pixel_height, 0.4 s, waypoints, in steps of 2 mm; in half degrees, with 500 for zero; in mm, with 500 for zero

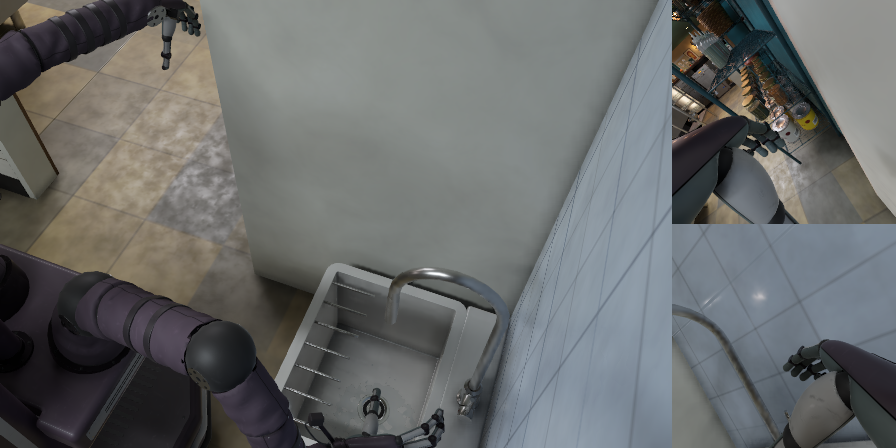R 134 1181 440, 54 28 79, 83 -30 -46, 114, tips 15 -25 137, 21 109 141, 4 109 140, -12 110 136, -28 111 118. L -360 909 1180, 0 100 0, -36 0 -93, 114, tips 15 24 137, 21 -109 141, 4 -109 140, -13 -110 136, -28 -111 118. Camera 1755, 0 80 60, 100 0 0

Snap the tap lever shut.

R399407300497495497500t500500500i500499500m500500500r500500500l500499500 L180047423500500500500
